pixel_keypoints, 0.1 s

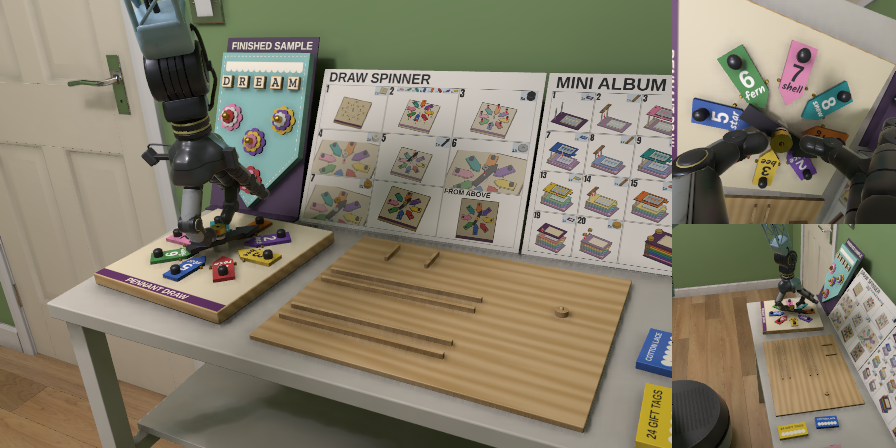R -199 10 1103, 13 86 50, 32 -51 80, 37, tips 0 -31 158, 30 124 157, 0 29 160, -30 120 161. Camera 495, -8 -91 -40

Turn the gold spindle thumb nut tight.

R370412498382521496383494503t500500500i500500499m500501500r500505496
